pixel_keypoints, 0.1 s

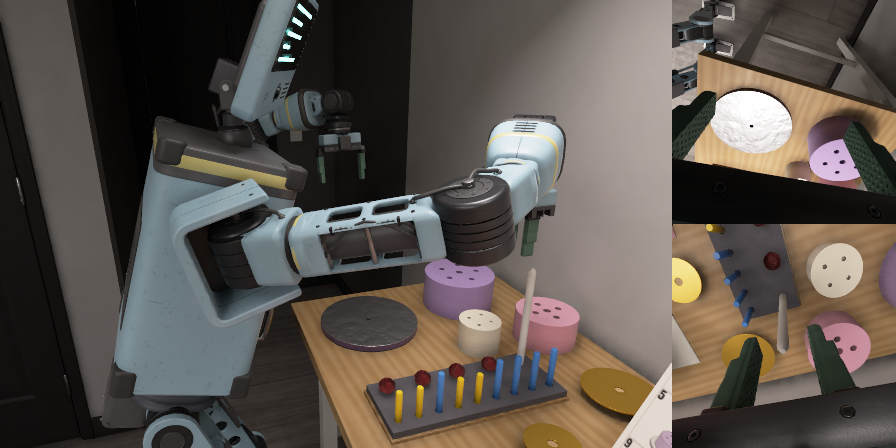R 349 39 881, 2 94 33, -25 -32 91, 40. L 18 -135 1321, 7 98 18, 93 -13 34, 110. Base. Camera 1478, -1 -95 -33

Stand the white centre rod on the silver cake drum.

R696441499700541501676525498 L502365500 B500500500
